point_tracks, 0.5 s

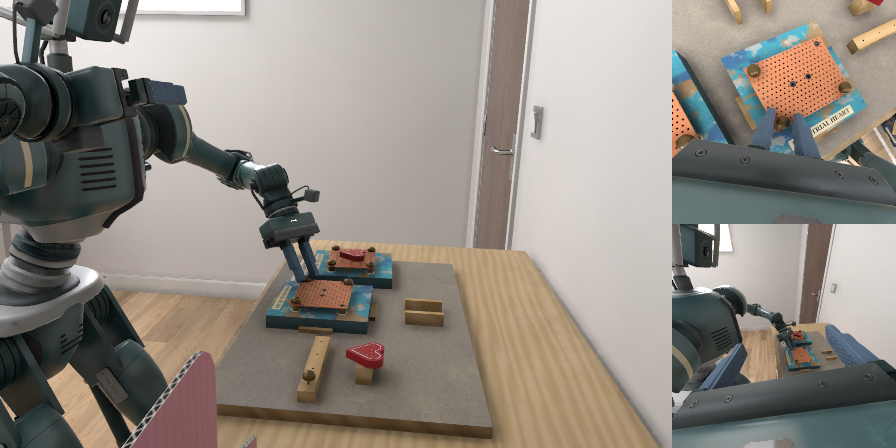R -231 -131 652, 27 -17 95, 94 -15 -29, 110. L -58 99 1154, 37 91 -20, -73 15 -67, 25. Base. Camera 458, 2 -97 -25
0: (50.8, 102.6, 0.538)
1: (81.5, 118.0, 0.671)
2: (179.1, 93.2, 0.633)
10: (284.3, 218.3, 1.179)
11: (296.9, 275.3, 1.139)
12: (314.3, 270.5, 1.170)
base: (0.000, 0.000, 0.000)

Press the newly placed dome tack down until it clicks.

10: (284.2, 211.4, 1.175)
11: (301.8, 267.0, 1.144)
12: (309.7, 264.9, 1.158)
